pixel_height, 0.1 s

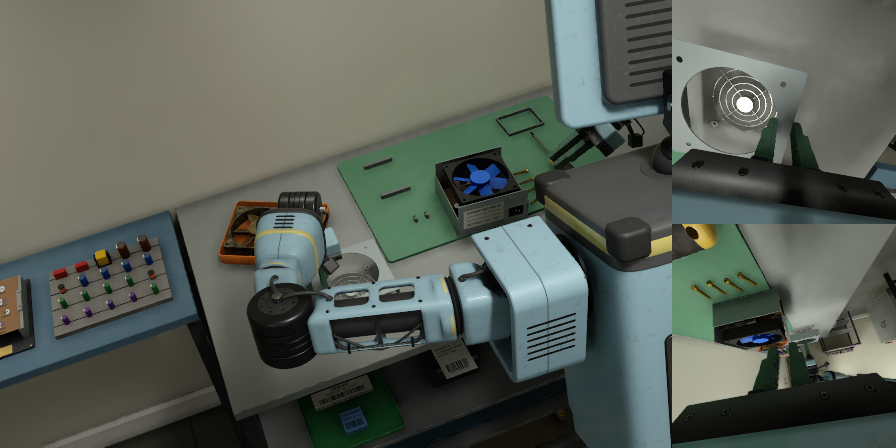R 313 1080 1179, -78 60 -19, 24 0 -97, 15. L -189 1167 976, -1 100 1, -95 0 -32, 20. Base. Camera 1235, -9 71 69, 99 13 0

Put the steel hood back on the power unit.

R557158155 L329263098500501499480 B500500500
